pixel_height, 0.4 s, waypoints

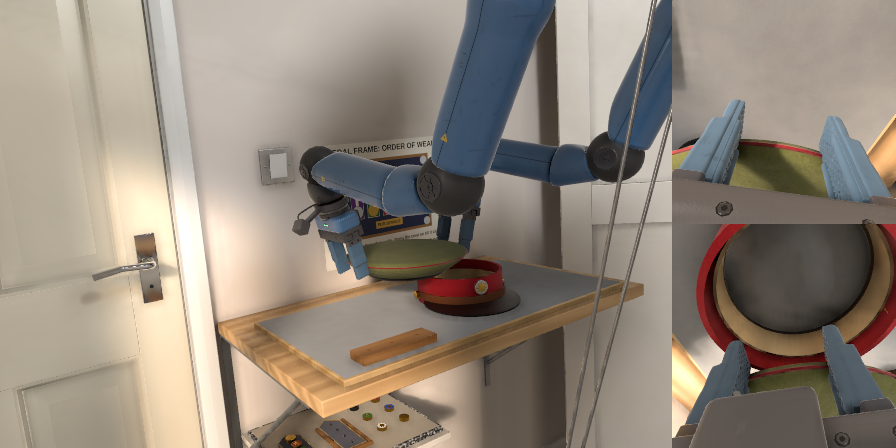R 247 255 1196, -22 97 -13, 51 0 -86, 60. L 10 255 1055, 21 97 13, -52 0 86, 60. Base. Camera 383, -1 15 99, 100 9 0

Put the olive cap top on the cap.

R487240123500500500499 L395262122501501499499 B500500500
